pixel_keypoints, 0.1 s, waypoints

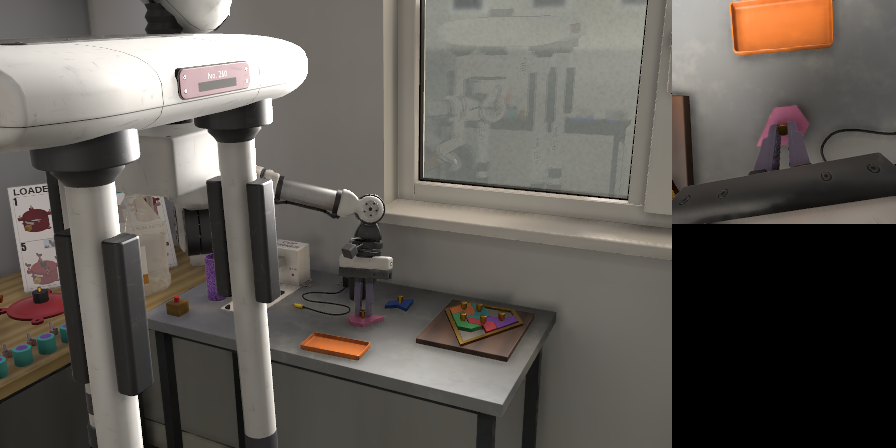R 60 190 1526, -6 100 0, -96 -6 27, 12. Base. Camera 651, -2 -96 -29

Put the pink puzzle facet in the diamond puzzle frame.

R534524493538606494528605491 B500500500
